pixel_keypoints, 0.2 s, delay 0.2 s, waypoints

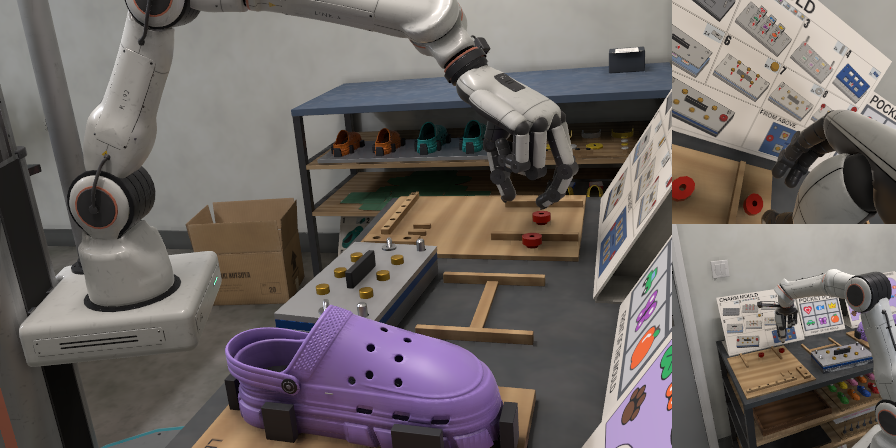R 285 -48 1080, 11 94 32, 76 13 -63, 40, tips 21 36 176, 33 97 178, 9 97 177, -14 57 94, -30 56 85. Base. Camera 1224, -11 -94 -31

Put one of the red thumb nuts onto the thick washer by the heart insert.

R690364515676477513710483516t501500500i500500500m500499500r500500499l500500500 B500500500
